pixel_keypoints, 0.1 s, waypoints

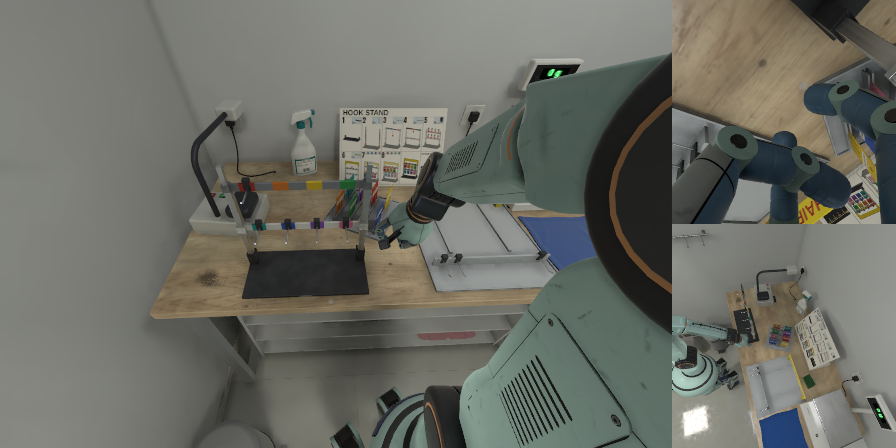R 148 44 619, -12 46 88, -20 -88 43, 34, tips 0 29 102, 20 11 147, -20 12 147. Base. Camera 626, 0 -71 -71

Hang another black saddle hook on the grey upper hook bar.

R609515559591553562584520556t500500500i501500501m499500501 B500500500
